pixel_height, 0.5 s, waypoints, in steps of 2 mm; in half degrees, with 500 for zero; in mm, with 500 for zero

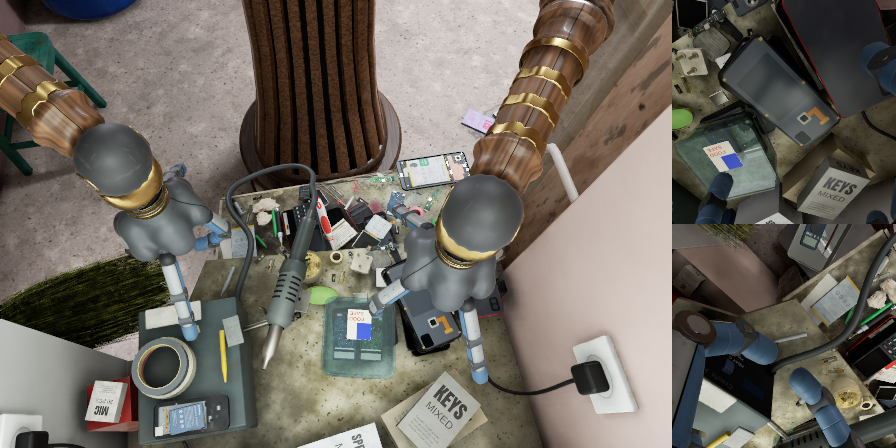R -257 739 281, 0 100 0, 98 0 19, 22, tips 0 -21 163, 146 0 157, 0 21 163, -145 0 158. L 144 730 210, -1 100 1, 92 1 38, 171, tips 0 95 180, 146 0 158, 0 -95 179, -146 0 157. Camera 1721, -1 92 40, 100 1 0

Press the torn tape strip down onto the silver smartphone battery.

R178222523504496477499t500500500i500500500m500500500r499500500 L405256532506483533461t500484499i500500500m500524500r500500500
